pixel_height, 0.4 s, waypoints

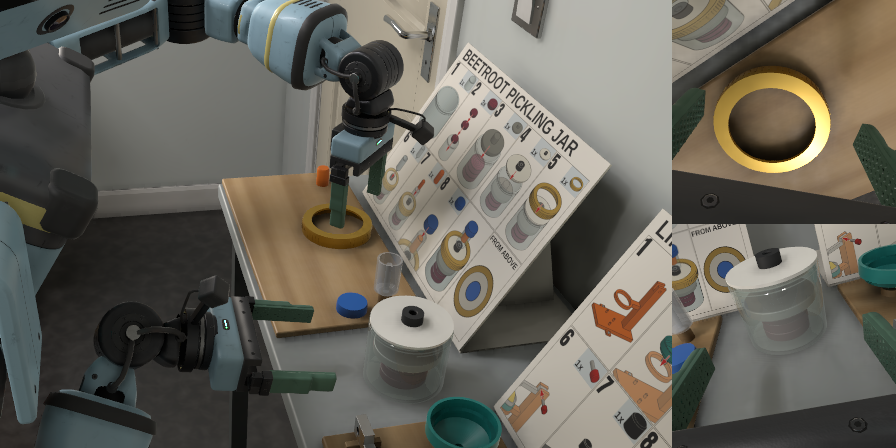R 22 622 756, 96 17 23, 23 1 -97, 110. L 80 617 1090, 0 100 0, -48 0 -88, 110. Base. Camera 690, 4 52 86, 100 -8 0

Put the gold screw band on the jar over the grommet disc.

R312346067500500500500 L354203065500500500500 B500500500
